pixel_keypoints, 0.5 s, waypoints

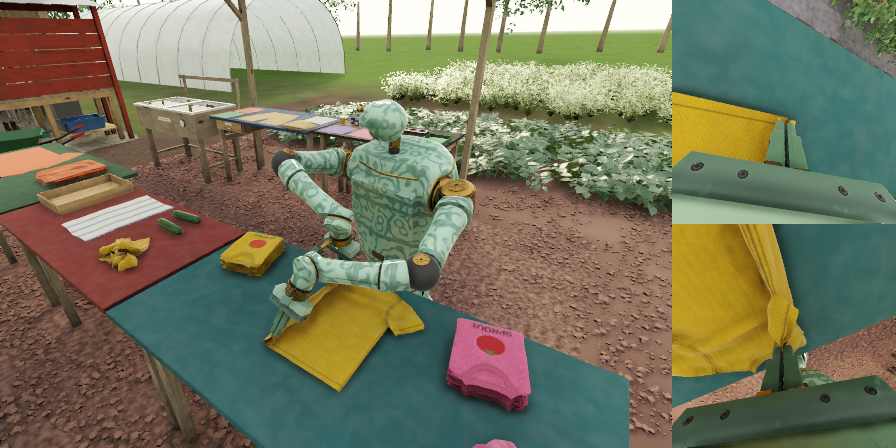R 27 134 1150, 9 71 70, -73 -44 53, 3. L -166 296 979, -46 86 23, -78 -51 37, 2. Base. Camera 786, -2 -88 -48

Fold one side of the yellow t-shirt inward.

R520541494521580494519576490 L466616491444663493447668496 B500500500
